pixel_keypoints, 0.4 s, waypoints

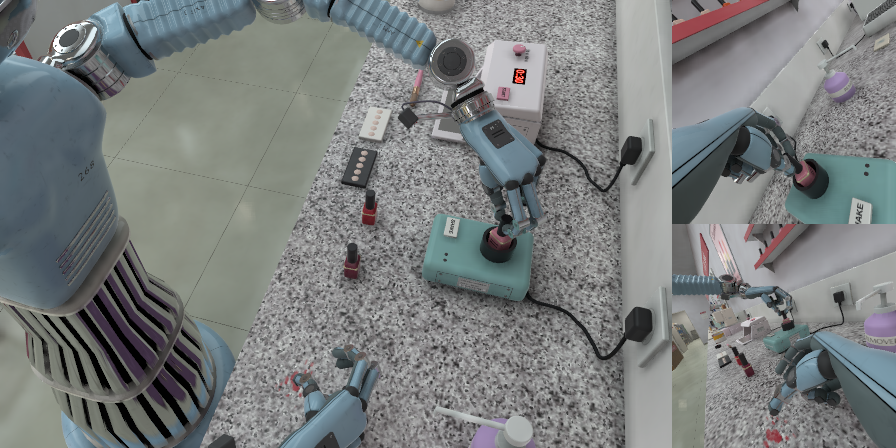R -20 207 793, -36 -27 89, 88 -41 23, 46, tips 16 58 128, 26 121 128, 7 121 128, -9 63 72, -21 61 63. L 261 -10 870, 12 67 73, -51 -59 63, 8, tips 16 -78 126, 26 -105 127, 5 -100 126, -10 -65 58, -22 -62 51. Camera 815, -2 -62 -78

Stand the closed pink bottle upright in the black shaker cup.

R518792500465734501505703499t500499500i500500500m500500500r500501499l500500499 L676392490652460509684504472t500522502i499474499m501472500r500501508l501501505
